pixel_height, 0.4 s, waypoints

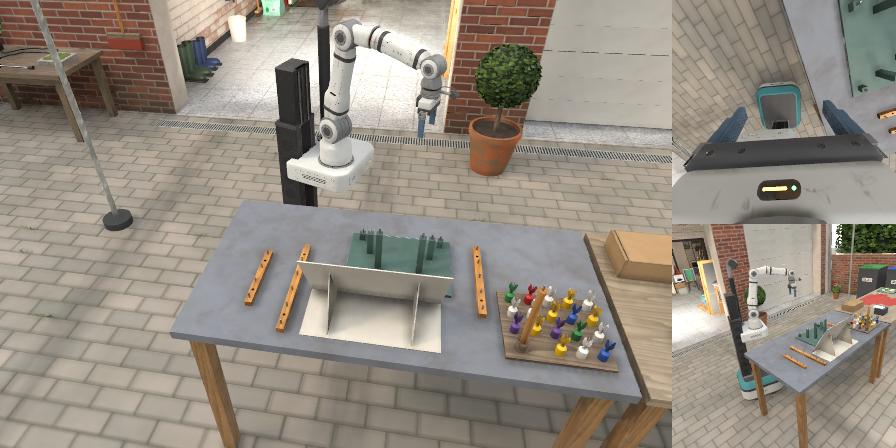R 323 779 1547, 0 100 0, -48 0 -88, 110. Base. Camera 1126, -1 62 78, 100 1 0

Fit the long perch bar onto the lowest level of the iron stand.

R425126347500500500500 B526501474
